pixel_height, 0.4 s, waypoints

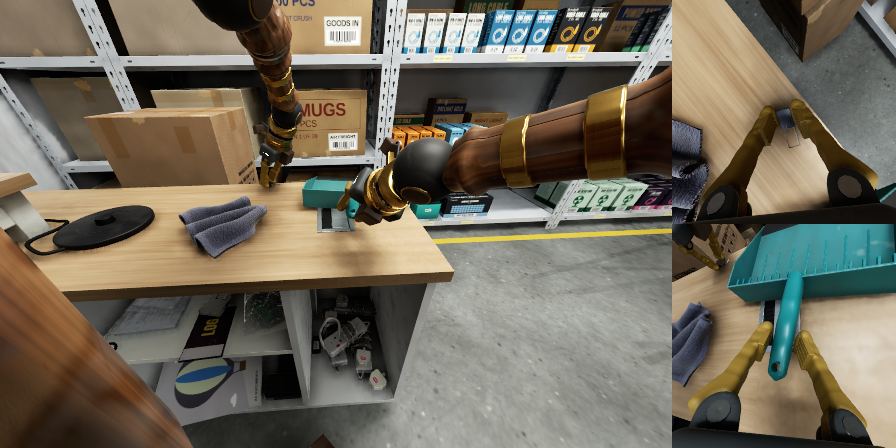R 32 216 395, -32 62 72, 83 55 -10, 28. L -205 246 632, -42 89 17, 38 0 92, 17. Camera 268, -1 54 84, 100 1 0

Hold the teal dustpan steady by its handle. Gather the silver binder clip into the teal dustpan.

R352208052500500502491 L278160084500506500494
